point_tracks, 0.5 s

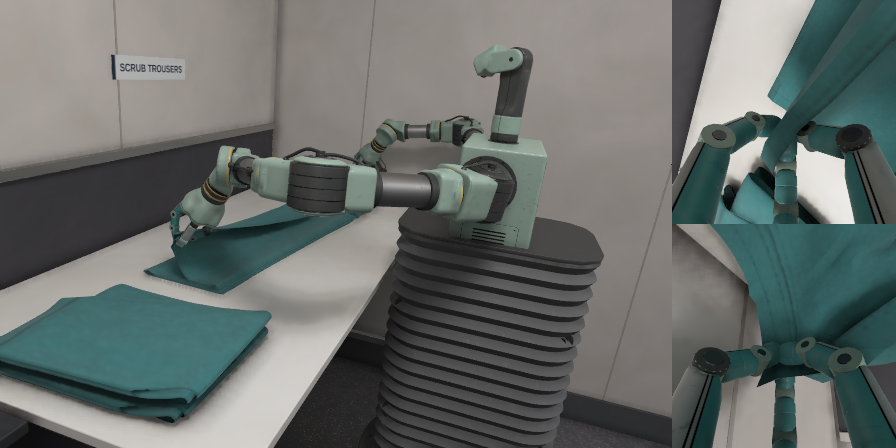R 85 -210 1972, -47 55 69, -88 -29 -37, 0, tips 0 -9 143, 6 -1 140, -8 6 142. L -351 34 1107, -61 64 47, 70 15 70, 0, tips 0 9 144, 10 -4 144, -4 1 141. Base. Camera 1299, 8 -95 -31
0: (371.7, 151.2, 1.889)
1: (358.4, 171.5, 1.976)
2: (354.0, 169.9, 1.968)
3: (0.000, -0.009, 0.143)
4: (0.006, -0.001, 0.140)
5: (-0.008, 0.006, 0.142)
10: (205.3, 203.4, 1.051)
11: (183.4, 238.7, 1.114)
12: (175.2, 237.6, 1.100)
13: (0.000, 0.009, 0.144)
14: (0.010, -0.004, 0.144)
15: (-0.004, 0.001, 0.141)
base: (0.000, 0.000, 0.000)

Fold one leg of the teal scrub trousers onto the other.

0: (366.8, 158.7, 1.903)
1: (357.3, 179.8, 1.995)
2: (347.2, 176.0, 1.980)
3: (0.000, 0.013, 0.127)
4: (-0.021, -0.012, 0.117)
5: (0.021, -0.013, 0.115)
10: (187.7, 216.4, 1.077)
11: (174.2, 251.6, 1.151)
12: (153.2, 249.2, 1.115)
13: (0.000, -0.016, 0.126)
14: (-0.025, 0.015, 0.112)
15: (0.023, 0.013, 0.116)
